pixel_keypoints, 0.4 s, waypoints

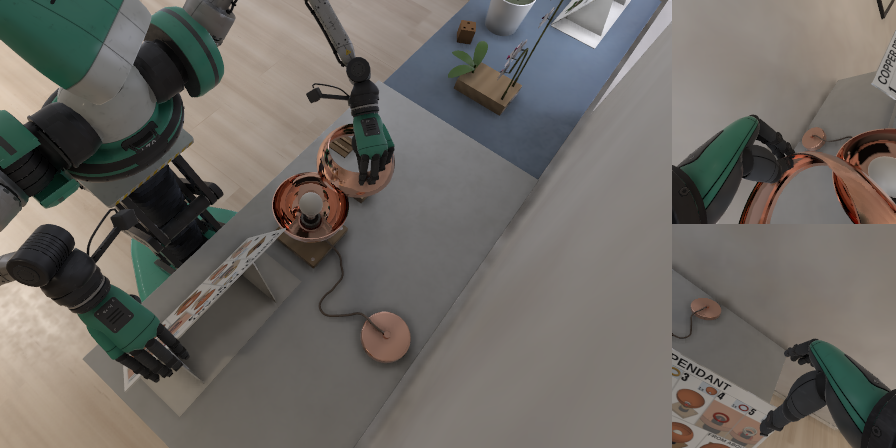R -291 177 703, -6 45 89, 78 58 -24, 96, tips 15 -12 123, 21 106 124, 4 106 125, -13 107 122, -28 104 102. L 64 -102 964, 2 72 70, -27 -67 69, 0, tips 15 -40 124, 24 -51 126, 6 -52 124, -10 -43 56, -22 -41 51. Base. Camera 1100, 6 -45 -89

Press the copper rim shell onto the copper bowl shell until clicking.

R293631500t500500500 L493401497491463497493472497t506458473i493523487m499517489r500499500l500500500 B500500500
